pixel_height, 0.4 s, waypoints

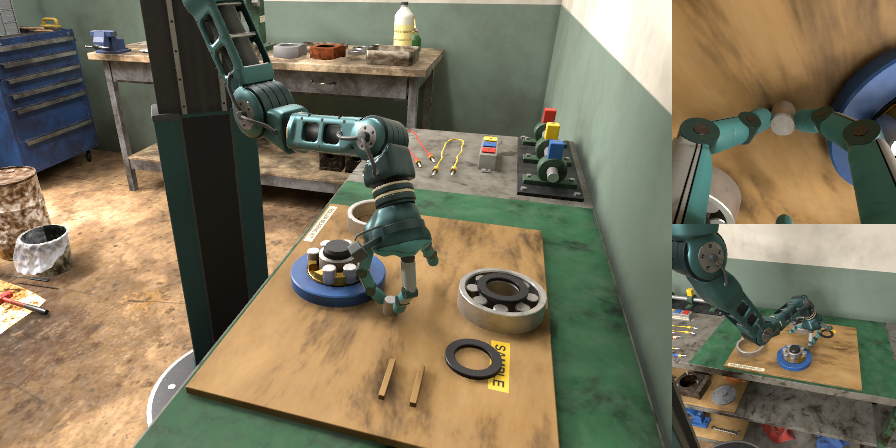R 86 463 655, 0 100 0, -31 0 95, 84, tips 0 -21 153, 16 9 152, -97 56 135. Base. Camera 502, 0 46 89, 100 1 0

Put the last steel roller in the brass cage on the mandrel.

R349237121500524500485t500505499i491495496m500500500 B500500500
